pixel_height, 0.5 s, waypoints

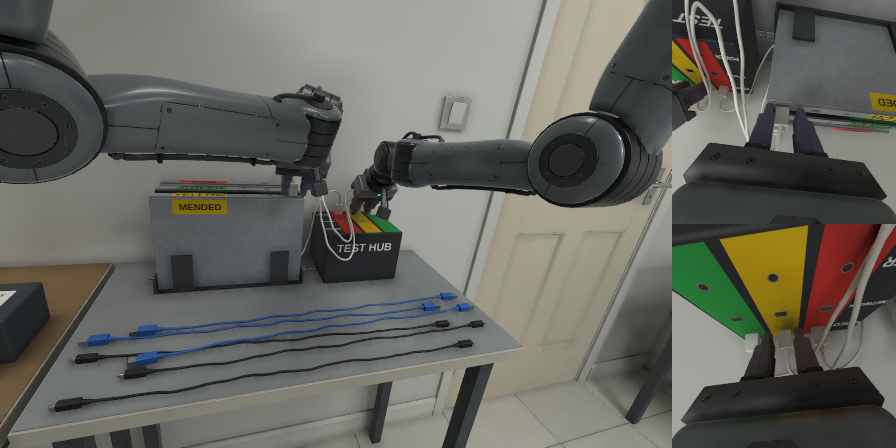R 89 249 812, -20 74 64, -94 4 -34, 29. L -71 172 658, -20 74 64, -97 -5 -25, 29. Base. Camera 405, 3 35 94, 100 -10 0

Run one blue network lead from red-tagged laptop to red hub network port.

R391214173476462451495 L263196225451538526495 B500500500
